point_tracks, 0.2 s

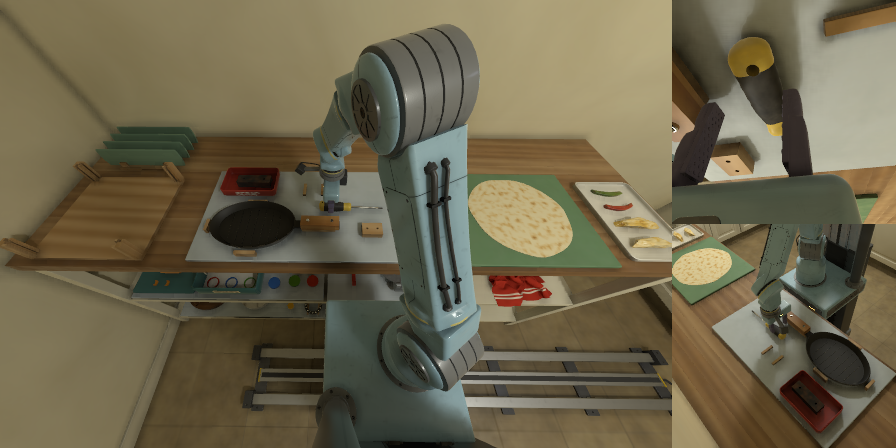R -14 -90 695, -4 56 83, 1 -83 56, 51. Camera 590, 0 -55 -83
0: (331.2, 164.0, 0.595)
1: (330.1, 202.9, 0.675)
2: (330.6, 185.5, 0.715)

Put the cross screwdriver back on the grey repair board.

0: (330.7, 148.6, 0.554)
1: (329.5, 194.6, 0.629)
2: (330.3, 171.9, 0.679)
